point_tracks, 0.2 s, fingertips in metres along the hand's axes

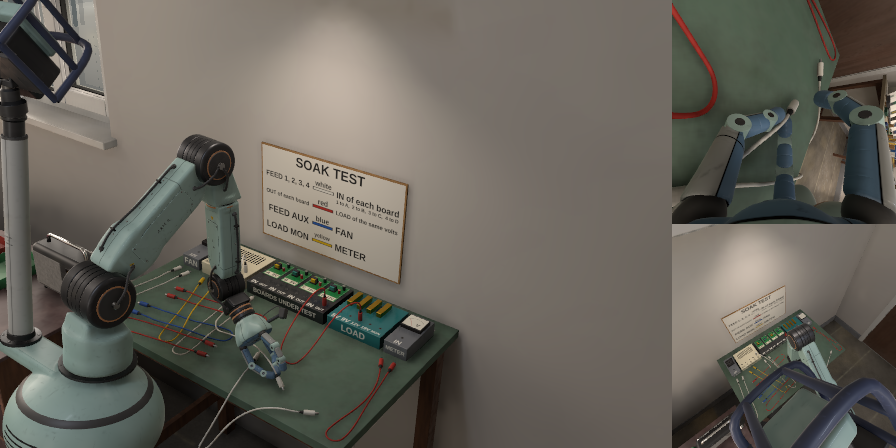R -151 361 1733, 51 83 -24, -43 0 -90, 25, tips 0 -7 146, 40 23 148, -6 5 146. Base. Camera 1131, 3 -89 -45
0: (249.9, 328.3, 1.762)
1: (278.0, 369.0, 1.754)
2: (268.6, 372.5, 1.713)
3 thumb: (0.000, -0.007, 0.146)
4 index: (0.040, 0.023, 0.148)
5 middle: (-0.006, 0.005, 0.146)
base: (0.000, 0.000, 0.000)

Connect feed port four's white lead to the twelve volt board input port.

0: (249.9, 328.3, 1.762)
1: (277.4, 369.2, 1.751)
2: (269.2, 372.2, 1.715)
3 thumb: (0.000, -0.006, 0.146)
4 index: (0.034, 0.020, 0.151)
5 middle: (-0.005, 0.003, 0.146)
